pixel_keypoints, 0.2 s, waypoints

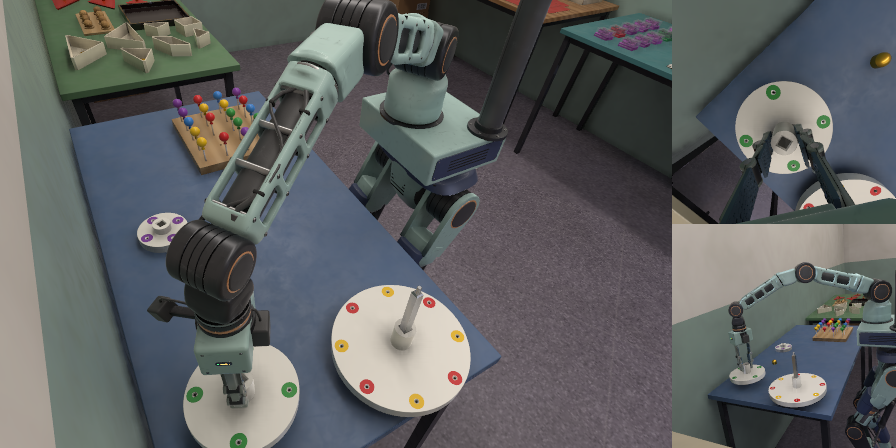R -144 235 610, -7 71 70, -9 -70 70, 37. Base. Camera 701, 7 -71 -70

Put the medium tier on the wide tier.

R407633444413727456417679449 B500500500
